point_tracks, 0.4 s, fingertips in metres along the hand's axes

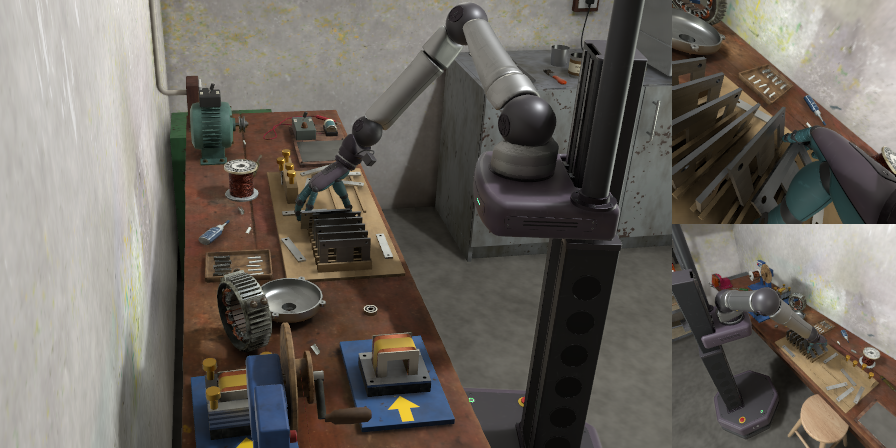R -26 -22 2084, 0 92 40, -96 12 -26, 96, tips 21 -14 122, 27 108 123, 4 113 123, -13 113 119, -28 101 104. Base. Camera 994, 2 -89 -46
0: (324.3, 169.7, 2.036)
1: (346.6, 211.6, 2.099)
2: (302.6, 217.0, 2.069)
3 thumb: (0.021, -0.014, 0.122)
4 index: (0.027, 0.108, 0.123)
5 middle: (0.004, 0.113, 0.123)
6 ring: (-0.013, 0.113, 0.119)
7 little: (-0.028, 0.101, 0.104)
base: (0.000, 0.000, 0.000)

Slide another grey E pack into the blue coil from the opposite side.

0: (325.8, 183.2, 2.027)
1: (345.9, 216.6, 2.118)
2: (303.1, 223.1, 2.094)
3 thumb: (0.015, -0.007, 0.124)
4 index: (0.022, 0.104, 0.125)
5 middle: (0.004, 0.106, 0.125)
6 ring: (-0.013, 0.109, 0.120)
base: (0.000, 0.000, -0.001)
